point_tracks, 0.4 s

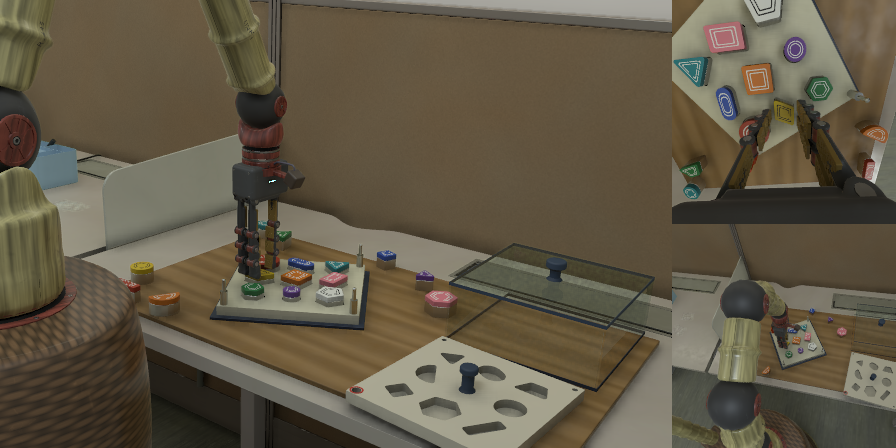R -134 65 1385, -4 95 31, -62 22 -75, 40. Base. Camera 564, 4 -95 -31
0: (259.5, 194.3, 1.348)
1: (270.7, 255.4, 1.408)
2: (247.1, 264.3, 1.363)
base: (0.000, 0.000, 0.000)

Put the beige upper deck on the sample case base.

0: (275.7, 179.6, 1.306)
1: (286.5, 243.3, 1.366)
2: (262.7, 252.0, 1.321)
